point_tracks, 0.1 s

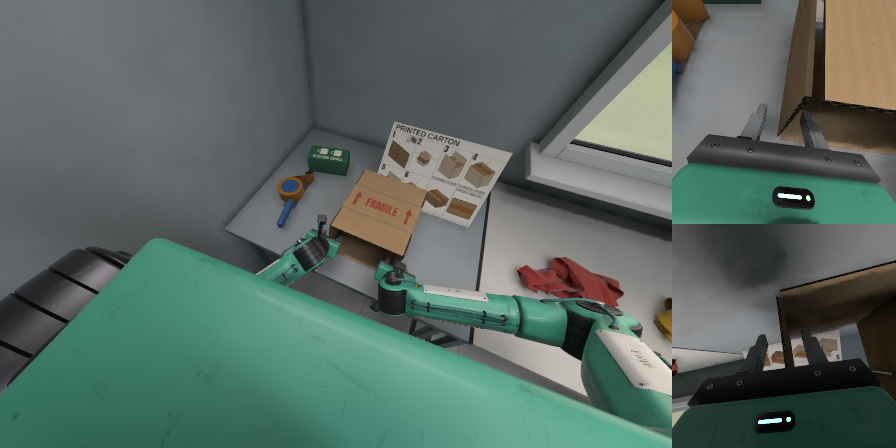R 201 137 752, 29 -20 93, -89 -41 19, 50. L -15 43 812, 29 -20 94, 89 41 -19, 50. Base. Camera 1566, 0 -55 -83
0: (393.0, 279.6, 0.640)
1: (404.8, 268.6, 0.746)
2: (385.1, 259.3, 0.759)
10: (319.0, 244.6, 0.700)
11: (339.4, 239.0, 0.805)
12: (322.2, 230.9, 0.819)
base: (0.000, 0.000, 0.000)

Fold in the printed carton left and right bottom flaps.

0: (393.0, 279.7, 0.641)
1: (399.6, 266.3, 0.750)
2: (390.0, 261.7, 0.756)
10: (318.8, 244.5, 0.700)
11: (334.4, 236.7, 0.810)
12: (326.6, 233.0, 0.816)
